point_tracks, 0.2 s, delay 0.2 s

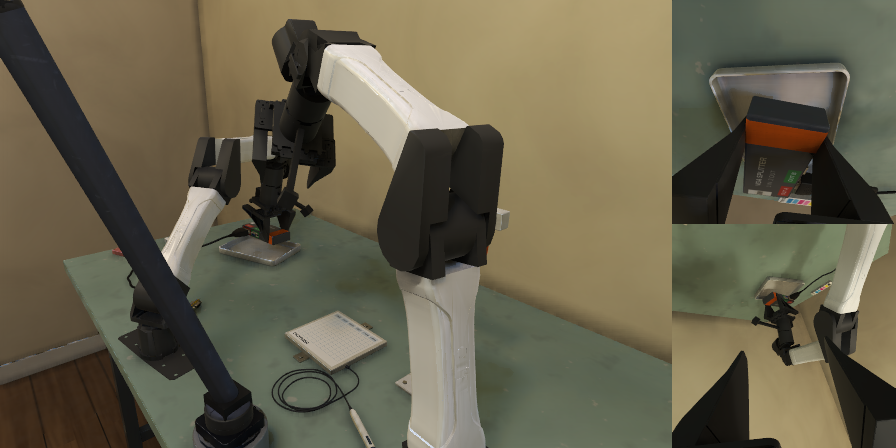R -82 -72 724, -29 35 89, -96 -9 -28, 75. L -166 33 1230, -16 88 45, -69 22 -68, 62. Camera 506, 0 -94 -33
0: (301.5, 141.7, 0.616)
1: (313.2, 182.2, 0.737)
2: (256.2, 175.6, 0.710)
10: (280.1, 196.1, 1.175)
11: (263.8, 238.6, 1.202)
12: (286.8, 231.5, 1.258)

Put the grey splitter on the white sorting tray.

0: (301.5, 141.8, 0.617)
1: (313.2, 182.3, 0.737)
2: (256.3, 175.7, 0.711)
10: (278.8, 198.5, 1.188)
11: (264.0, 240.3, 1.215)
12: (283.3, 234.0, 1.267)
